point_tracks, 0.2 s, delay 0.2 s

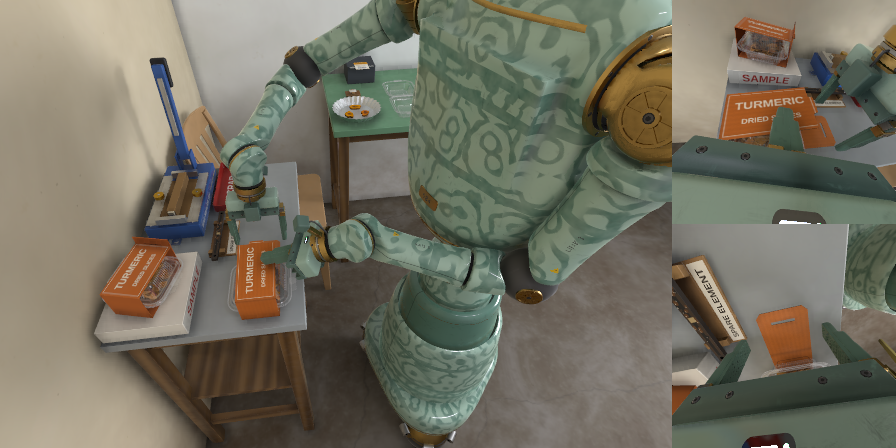R -181 29 865, 4 79 61, 99 -10 7, 101. L -141 70 749, -89 22 40, 14 -70 70, 0. Base. Camera 1454, -2 -71 -71
0: (250.6, 193.0, 0.792)
1: (234.2, 237.7, 0.861)
2: (285.0, 232.5, 0.869)
10: (317.4, 245.7, 0.701)
11: (268.4, 253.1, 0.756)
12: (265.7, 260.5, 0.742)
base: (0.000, 0.000, 0.000)

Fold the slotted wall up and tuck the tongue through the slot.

0: (251.0, 198.0, 0.791)
1: (236.4, 237.9, 0.872)
2: (284.1, 232.8, 0.880)
10: (317.5, 245.6, 0.701)
11: (268.6, 252.9, 0.757)
12: (265.7, 260.7, 0.742)
